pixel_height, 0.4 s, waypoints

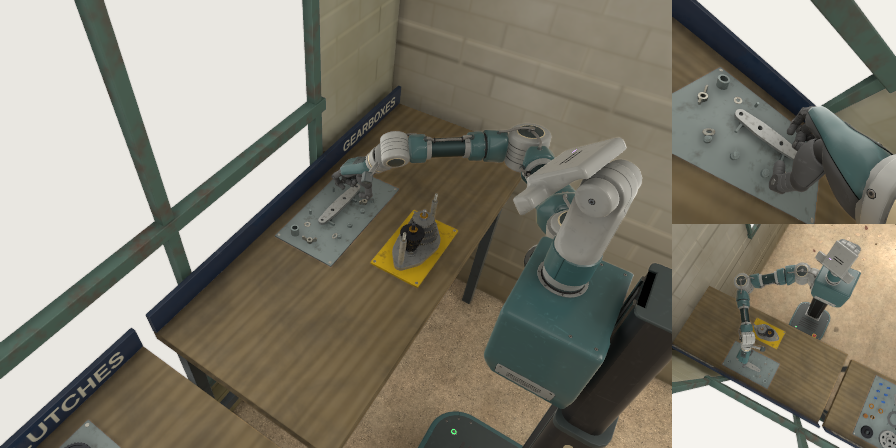R 47 1015 1064, -2 100 1, -85 -2 53, 28, tips 16 17 107, 16 77 108, 6 43 74, -10 40 66, -22 39 60. Base. Camera 1091, 0 73 68, 100 0 0

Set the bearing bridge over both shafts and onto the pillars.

R339197041501508501499t500500500i500500500m500500500l500500500 B500500500
